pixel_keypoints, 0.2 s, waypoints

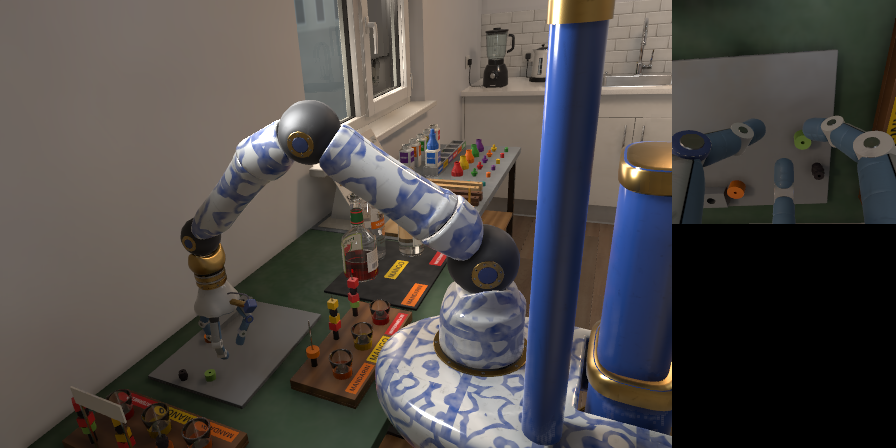R -228 251 1028, 11 91 40, -86 28 -42, 37, tips 0 -26 147, 23 13 147, -23 13 147. Base. Camera 707, -9 -92 -39

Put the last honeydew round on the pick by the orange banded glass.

R356624512383686513354704511t500500500i500499500m500500500 B500500500
